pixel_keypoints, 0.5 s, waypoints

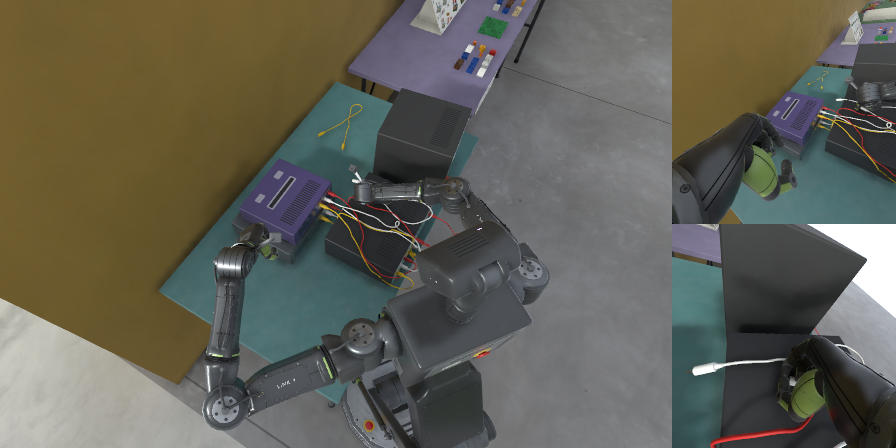R 155 -101 1539, -11 28 95, 89 -40 22, 0, tips 17 40 106, 20 52 108, 7 45 64, -10 42 57, -22 41 52. L -169 60 1096, 40 34 85, 36 80 -48, 11, tips 18 -29 106, 17 -65 107, 6 -43 74, -10 -40 66, -21 -39 60. Base. Camera 1391, 0 -51 -86

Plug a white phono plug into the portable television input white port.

R546441501535461500543455502t501490501i498510500m500500502r500499502l501500500 L412510501439539499436522502t500500500i500500500m500500500r500500499l500500500 B500500500
